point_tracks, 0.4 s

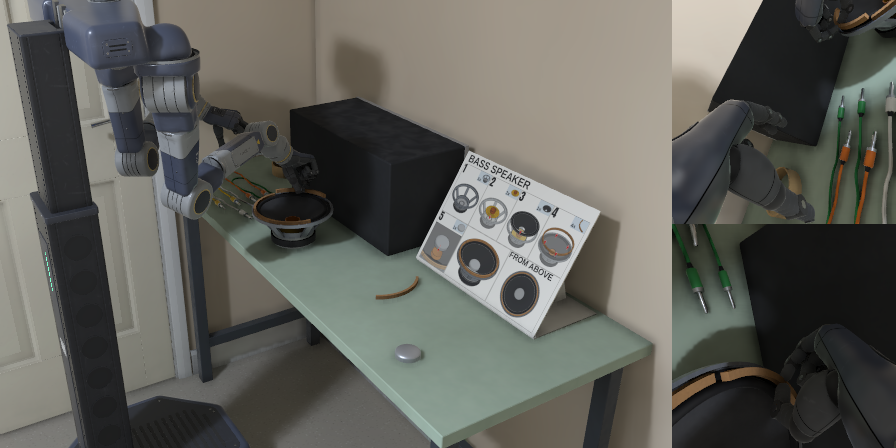R -81 -88 2092, 39 88 27, 34 -41 84, 0, tips 17 35 106, 19 54 108, 7 44 68, -10 41 61, -21 40 55. L -286 -231 2263, 36 72 59, -91 15 38, 94, tips 15 8 124, 24 -101 125, 6 -101 125, -10 -40 66, -22 -39 59. Base. Camera 930, 0 -90 -44
0: (287.5, 151.2, 2.059)
1: (304.0, 192.2, 2.083)
2: (306.7, 189.5, 2.100)
3: (0.017, 0.035, 0.106)
4: (0.019, 0.054, 0.108)
5: (0.007, 0.044, 0.068)
6: (-0.010, 0.041, 0.061)
7: (-0.021, 0.040, 0.055)
10: (220.3, 112.4, 2.192)
11: (222.0, 148.7, 2.284)
12: (255.2, 141.5, 2.241)
13: (0.015, 0.008, 0.124)
14: (0.024, -0.101, 0.125)
15: (0.006, -0.101, 0.125)
16: (-0.010, -0.040, 0.066)
17: (-0.022, -0.039, 0.059)
base: (0.000, 0.000, 0.000)

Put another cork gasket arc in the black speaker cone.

0: (287.5, 152.2, 2.061)
1: (304.0, 193.1, 2.085)
2: (306.8, 190.3, 2.102)
3: (0.017, 0.037, 0.105)
4: (0.019, 0.052, 0.107)
7: (-0.021, 0.039, 0.055)
16: (-0.010, -0.040, 0.065)
17: (-0.021, -0.039, 0.059)
